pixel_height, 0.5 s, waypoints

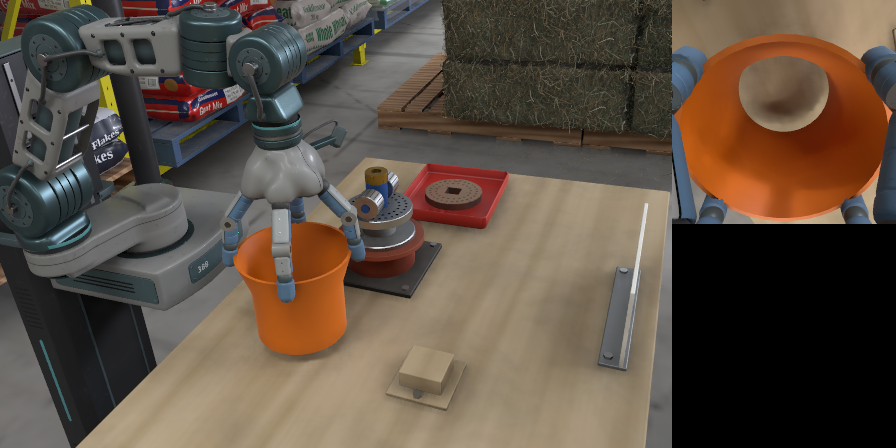R -95 462 765, 0 100 0, -4 0 -100, 150, tips 0 -85 158, 85 0 158, 0 85 158, -85 0 158. Base. Camera 605, -4 48 87, 100 8 0

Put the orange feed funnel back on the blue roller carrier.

R291187233500479499485t500536503i444500499m500443500r557500499 B500500500
